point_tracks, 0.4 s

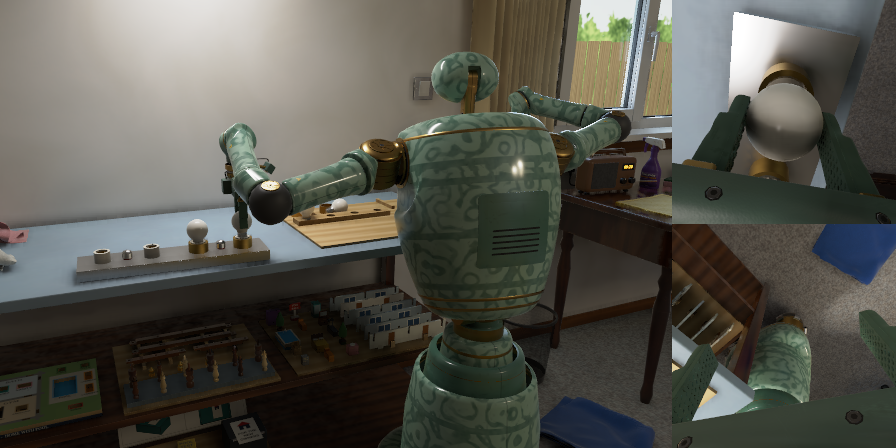R 594 -193 1927, -2 96 28, 100 3 -5, 110. L -247 -9 1527, 0 96 29, 33 27 -91, 52. Base. Camera 522, 1 -96 -28
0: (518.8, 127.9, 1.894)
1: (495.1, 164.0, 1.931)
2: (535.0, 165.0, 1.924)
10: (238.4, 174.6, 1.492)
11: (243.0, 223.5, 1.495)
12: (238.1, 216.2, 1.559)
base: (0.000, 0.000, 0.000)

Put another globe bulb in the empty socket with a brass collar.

0: (518.8, 127.9, 1.894)
1: (495.1, 163.9, 1.931)
2: (535.1, 165.0, 1.924)
10: (238.9, 174.9, 1.491)
11: (240.2, 223.4, 1.497)
12: (241.0, 216.7, 1.555)
